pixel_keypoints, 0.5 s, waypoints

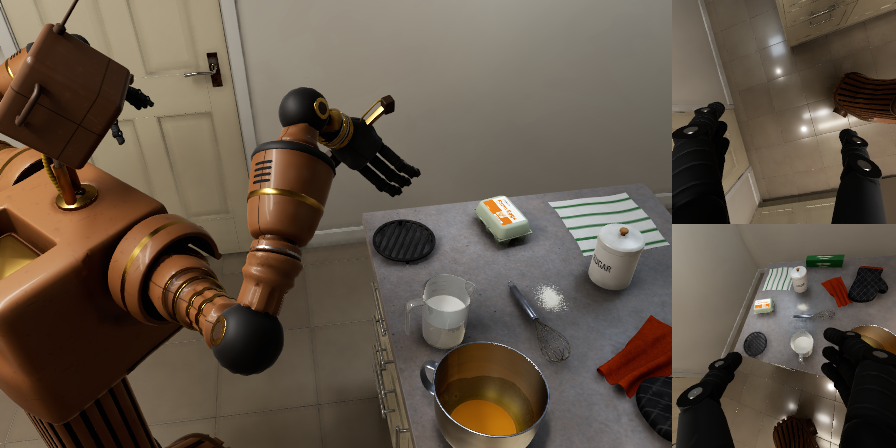R 97 -113 1106, 62 23 75, 42 71 -57, 94, tips 0 -59 145, 23 53 146, 0 53 146, -23 53 146. L -560 -284 1696, 40 65 64, -22 75 -62, 126, tips 0 76 145, 23 -74 147, 0 -74 147, -23 -74 147. Camera 1193, -5 -77 -64

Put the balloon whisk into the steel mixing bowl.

R563378532580374524590432566t500515499i500477500m500477500r500477500 L269293500
